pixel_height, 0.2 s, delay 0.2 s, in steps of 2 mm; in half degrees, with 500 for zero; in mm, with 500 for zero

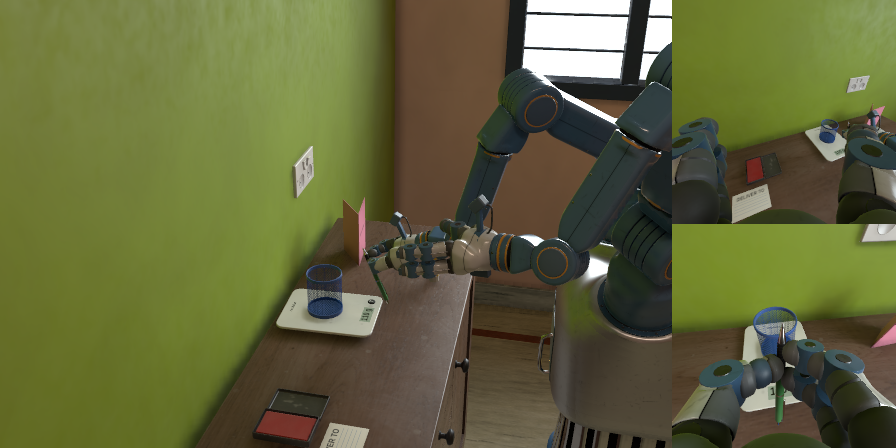R 65 829 1510, -83 44 34, 41 6 91, 0, tips 0 -12 108, 16 8 111, -15 8 112. L 141 599 1145, -82 14 55, 56 -1 83, 115, tips 0 72 116, 15 -71 117, -15 -71 117. Camera 1790, -1 44 90, 100 3 0

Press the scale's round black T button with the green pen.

R367250477515466529500t500510492i500490492m500490493 L430243596
